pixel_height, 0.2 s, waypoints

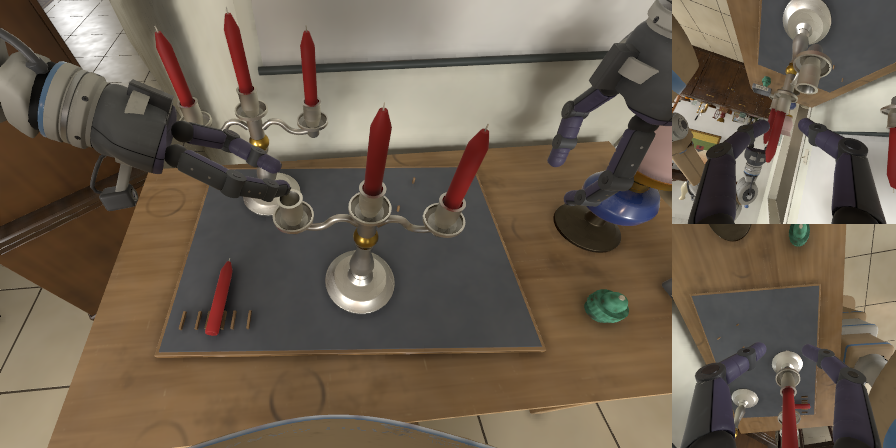R 257 248 249, 0 100 0, -10 0 -99, 41, tips 0 -29 146, 0 29 147. L -67 233 235, 84 54 9, -29 29 91, 33, tips 0 25 146, 0 -25 147. Base. Head -1 54. Camera 529, 0 81 59, 100 0 0

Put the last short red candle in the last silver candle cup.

R566173282500500500501t500500500i500500500 L240198258463486526501t500501500i500500500 B500500500
